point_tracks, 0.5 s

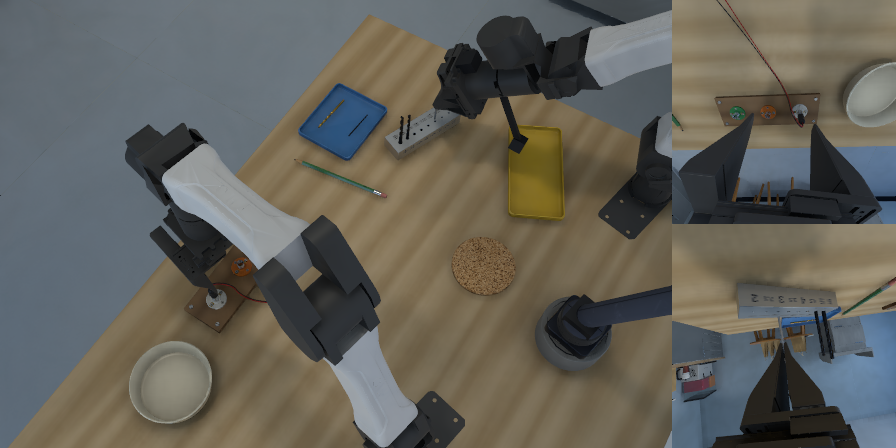R 173 -199 1160, -72 -4 69, -42 82 -39, 3. L -145 66 998, 4 45 89, -74 62 -28, 75. Camera 1018, -4 -46 -89
0: (503.1, 97.8, 1.077)
1: (441.6, 98.5, 1.165)
2: (436.6, 108.8, 1.156)
10: (217.6, 232.3, 0.891)
11: (207.4, 290.1, 0.985)
12: (259.1, 248.0, 1.011)

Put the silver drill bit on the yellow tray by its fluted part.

0: (504.5, 92.1, 1.065)
1: (441.9, 93.1, 1.151)
2: (437.2, 102.8, 1.143)
